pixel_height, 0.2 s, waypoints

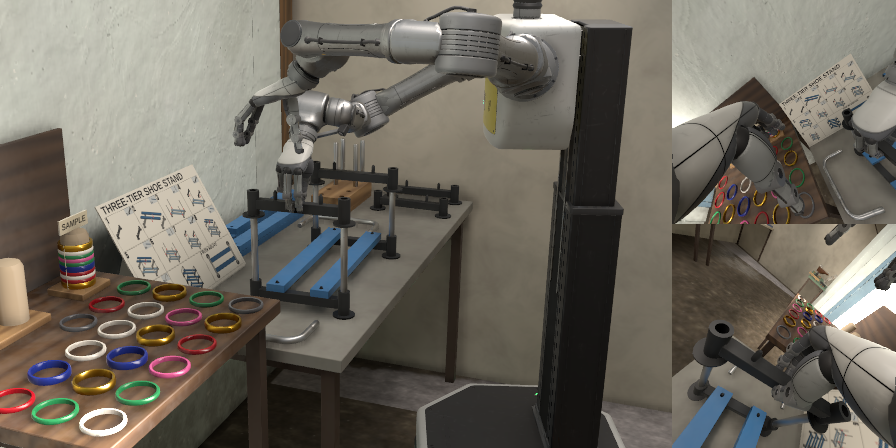R -85 552 1853, -3 100 -2, -33 -3 -94, 16, tips 16 32 134, 27 65 135, 8 65 136, -11 46 60. L -129 376 1700, -6 100 2, 95 7 -31, 104, tips 9 10 133, 25 -112 135, 6 -113 135, -11 -113 131. Base. Camera 809, 0 31 95, 100 0 0

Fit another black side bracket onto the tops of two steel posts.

R297204257500500500486t500524492i498489496m499488494r500500500 L271142434500500500500
